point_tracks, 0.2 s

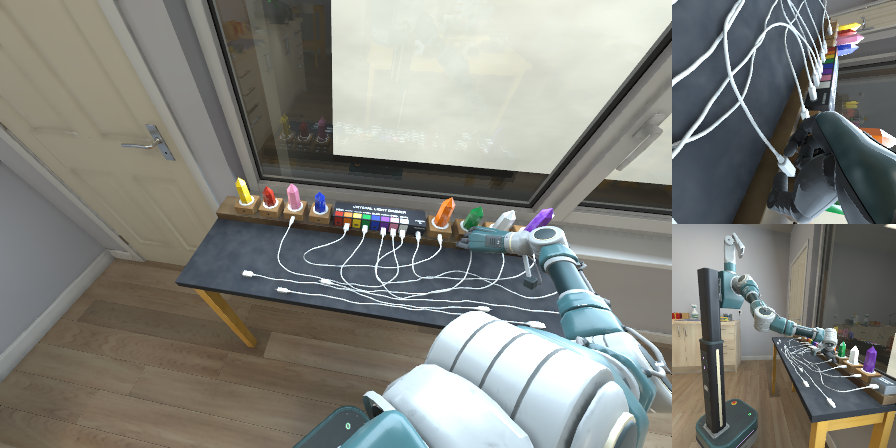R 444 72 806, 11 10 99, -99 -12 12, 11, tips 17 28 107, 17 65 108, 7 44 74, -10 40 66, -21 39 60. Base. Head -35 48. Camera 695, 0 -67 -75
0: (487.1, 244.4, 0.687)
1: (473.4, 245.3, 0.804)
2: (463.6, 244.1, 0.807)
3: (0.017, 0.028, 0.107)
4: (0.017, 0.065, 0.108)
5: (0.007, 0.044, 0.074)
6: (-0.010, 0.040, 0.066)
7: (-0.021, 0.039, 0.060)
base: (0.000, 0.000, 0.000)
head: (-0.608, 0.839)

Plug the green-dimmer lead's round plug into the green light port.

0: (487.0, 246.6, 0.684)
1: (473.3, 247.1, 0.801)
2: (463.5, 245.9, 0.805)
3: (0.017, 0.029, 0.107)
6: (-0.010, 0.040, 0.065)
7: (-0.021, 0.039, 0.059)
